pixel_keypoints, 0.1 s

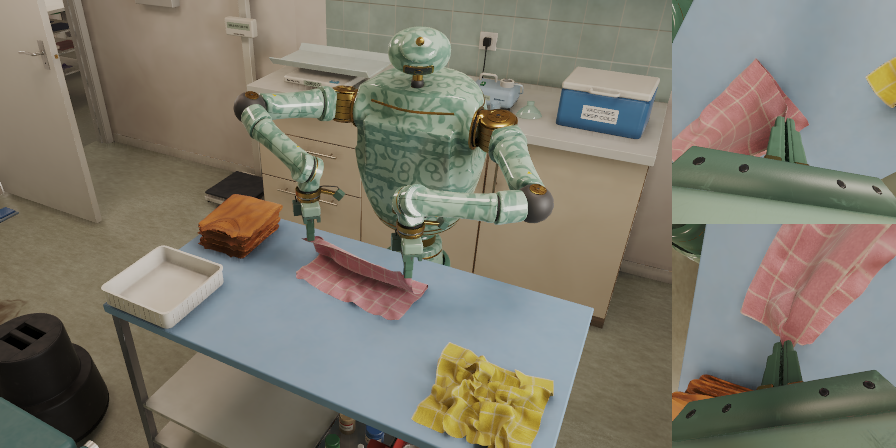R -72 32 1661, 2 85 52, 18 51 -84, 2. L 183 123 1495, 2 84 54, 4 53 -84, 2. Base. Camera 1001, -2 -85 -52

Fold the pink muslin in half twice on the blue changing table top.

R469471499470525496470529501 L569526499568589496566579500
